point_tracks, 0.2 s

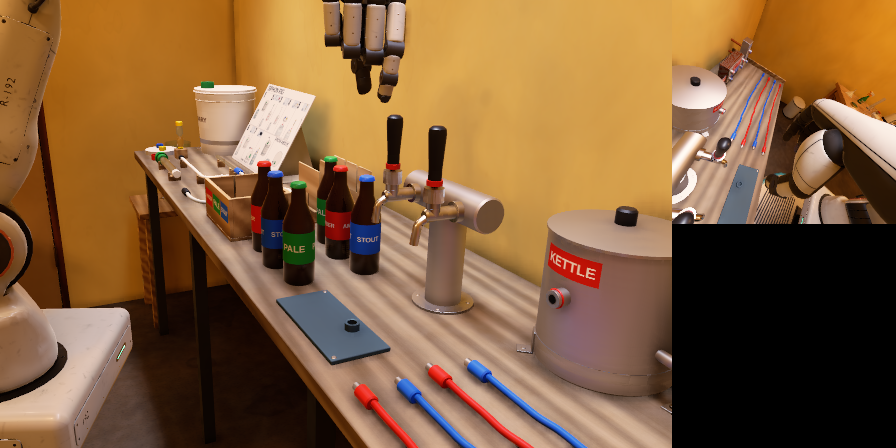R 53 -196 839, -1 95 32, 24 31 -92, 48, tips 22 19 177, 21 114 178, 9 62 105, -14 58 91, -31 56 82. Base. Camera 467, 1 -95 -31
0: (375.3, -9.5, 0.801)
1: (366.0, 80.5, 0.870)
2: (380.6, 85.0, 0.807)
3: (0.022, 0.019, 0.177)
4: (0.021, 0.114, 0.178)
5: (0.009, 0.062, 0.105)
6: (-0.014, 0.058, 0.091)
7: (-0.031, 0.056, 0.082)
base: (0.000, 0.000, 0.000)

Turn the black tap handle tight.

0: (372.6, -9.0, 0.799)
1: (362.8, 81.1, 0.868)
2: (377.3, 85.6, 0.805)
3: (0.022, 0.018, 0.176)
4: (0.021, 0.115, 0.178)
6: (-0.014, 0.058, 0.093)
7: (-0.030, 0.057, 0.083)
